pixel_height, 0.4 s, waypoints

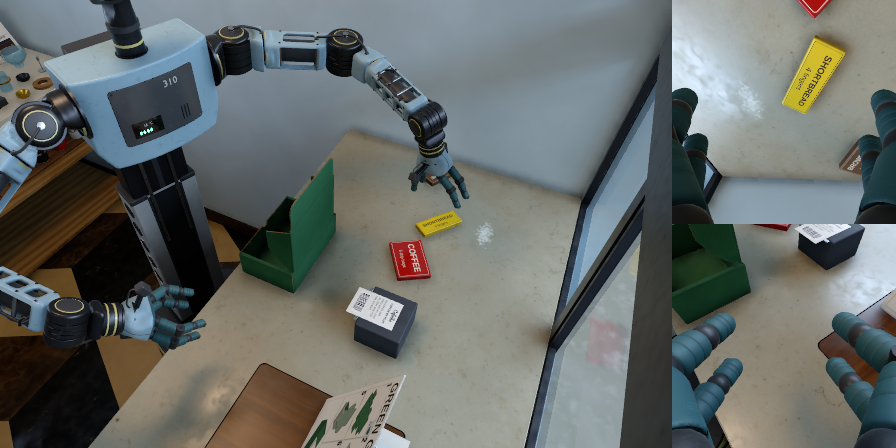R -292 831 526, 77 50 39, 46 0 -89, 64, tips 19 -40 131, 19 40 131, -19 40 131, -19 -40 131. L 266 842 902, 27 96 -1, -71 20 68, 112, tips 18 66 131, 19 -66 131, -19 -66 131, -19 66 131. Base. Camera 1024, 0 73 68, 100 0 0

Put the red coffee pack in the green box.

R189313193500500500501t500500501i500500500m500501499r500500500 L426211144470459523500t500500500i500501500m500500500r500500500 B500500500
